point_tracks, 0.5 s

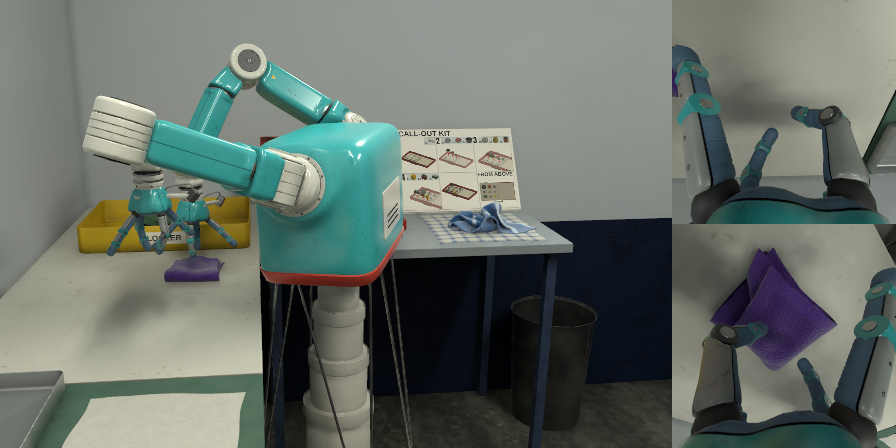R -346 62 1683, 2 97 26, 5 26 -96, 52, tips 0 -33 123, 96 0 109, 0 32 123, -96 0 109. L -374 47 1403, 0 96 26, 76 17 -63, 25, tips 0 19 123, 95 0 110, 0 -19 123, -96 0 109. Base. Camera 573, 0 -97 -26
0: (190.5, 200.6, 1.652)
1: (196.3, 244.0, 1.718)
2: (191.9, 252.6, 1.649)
3: (0.000, -0.033, 0.123)
4: (0.096, 0.000, 0.109)
5: (0.000, 0.032, 0.123)
6: (-0.096, 0.000, 0.109)
10: (148.0, 188.6, 1.371)
11: (158.9, 248.0, 1.389)
12: (145.9, 243.8, 1.417)
13: (0.000, 0.019, 0.123)
14: (0.095, 0.000, 0.110)
15: (0.000, -0.019, 0.123)
16: (-0.096, 0.000, 0.109)
base: (0.000, 0.000, 0.000)

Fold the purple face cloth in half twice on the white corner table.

0: (190.4, 202.0, 1.651)
1: (196.2, 245.4, 1.717)
2: (191.8, 254.0, 1.648)
4: (0.095, 0.000, 0.109)
10: (148.0, 188.6, 1.371)
11: (158.9, 248.0, 1.389)
12: (146.0, 243.8, 1.417)
14: (0.097, 0.000, 0.108)
15: (0.000, -0.019, 0.122)
16: (-0.096, 0.000, 0.108)
